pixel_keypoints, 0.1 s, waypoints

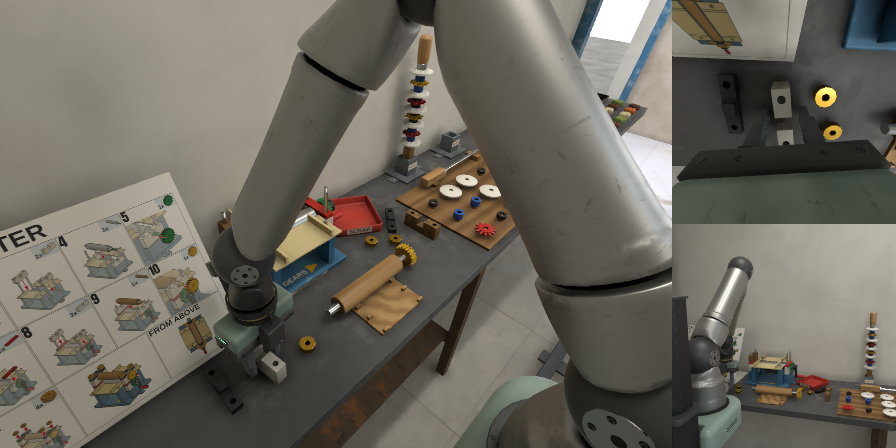R -117 214 609, -2 78 62, 62 -48 62, 39. Base. Camera 569, 2 -78 -62

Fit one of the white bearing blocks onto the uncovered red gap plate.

R418625500421703520431690480 B500500500
